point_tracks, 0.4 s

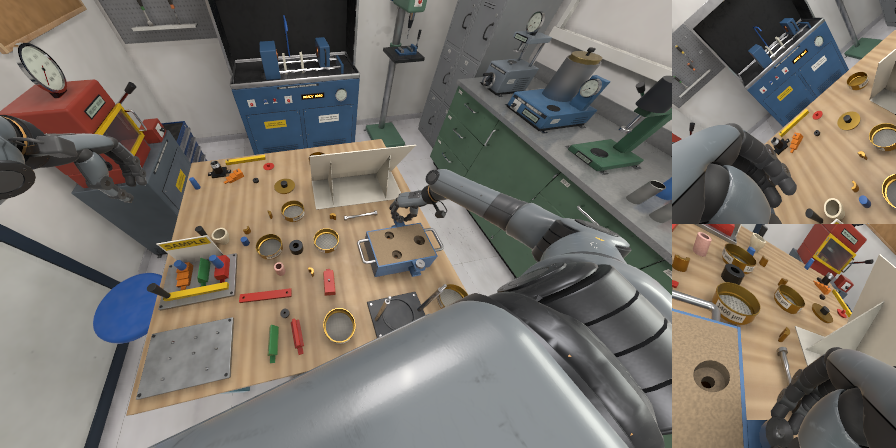R 251 -25 861, -1 59 81, -92 -33 23, 20, tips 15 29 123, 25 67 125, 6 64 123, -13 40 63. L -388 -70 422, 0 58 81, 13 81 -58, 26, tips 16 -25 124, 25 -68 124, 6 -68 125, -13 -40 67. Base. Head -22 54. Camera 1647, 0 -59 -81
0: (408.8, 195.0, 0.764)
1: (405.4, 218.2, 0.856)
2: (395.2, 214.8, 0.865)
3: (0.015, 0.029, 0.123)
4: (0.025, 0.067, 0.125)
5: (0.006, 0.064, 0.123)
6: (-0.013, 0.040, 0.063)
10: (66.7, 126.7, 0.324)
11: (123.8, 195.0, 0.408)
12: (133.6, 177.5, 0.435)
13: (0.016, -0.025, 0.124)
14: (0.025, -0.068, 0.124)
15: (0.006, -0.068, 0.125)
16: (-0.013, -0.040, 0.067)
base: (0.000, 0.000, 0.000)
head: (-0.390, 0.944)

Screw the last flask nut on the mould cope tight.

0: (408.1, 194.8, 0.763)
1: (401.9, 218.5, 0.854)
2: (397.3, 214.2, 0.866)
3: (0.019, 0.042, 0.119)
4: (0.024, 0.057, 0.122)
5: (0.006, 0.059, 0.122)
6: (-0.013, 0.040, 0.058)
10: (66.2, 126.8, 0.325)
11: (123.2, 195.0, 0.409)
12: (133.1, 177.5, 0.436)
13: (0.017, -0.025, 0.124)
